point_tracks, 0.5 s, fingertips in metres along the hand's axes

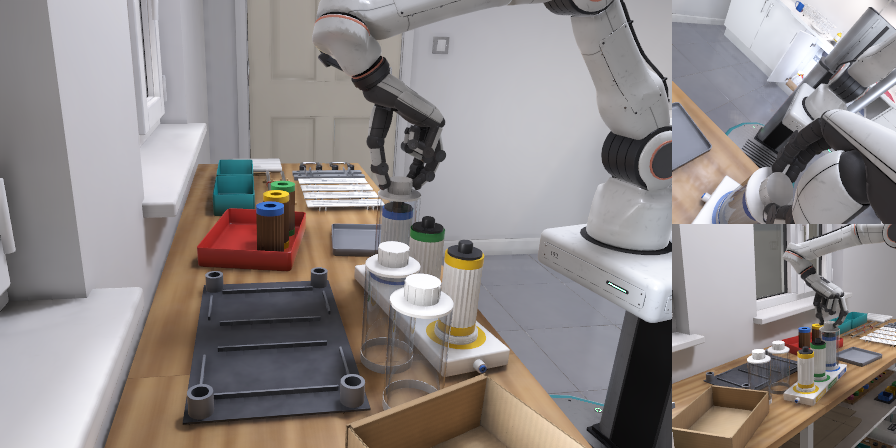R 119 -85 1017, -3 94 34, 93 -10 35, 39, tips 21 35 176, 34 95 178, 8 95 178, -15 60 80, -31 59 72. Base. Camera 484, 3 -94 -33
0: (404.6, 110.6, 0.977)
1: (385.3, 177.6, 1.007)
2: (413.9, 175.5, 1.028)
3 thumb: (0.021, 0.035, 0.176)
4 index: (0.034, 0.095, 0.178)
5 middle: (0.008, 0.095, 0.178)
6 ring: (-0.015, 0.060, 0.080)
7 little: (-0.031, 0.059, 0.072)
base: (0.000, 0.000, 0.000)

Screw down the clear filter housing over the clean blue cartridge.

0: (404.8, 110.3, 0.978)
1: (387.3, 179.9, 0.991)
2: (412.1, 172.8, 1.045)
3 thumb: (0.021, 0.028, 0.176)
4 index: (0.034, 0.105, 0.178)
5 middle: (0.009, 0.105, 0.178)
6 ring: (-0.014, 0.057, 0.089)
7 little: (-0.030, 0.056, 0.081)
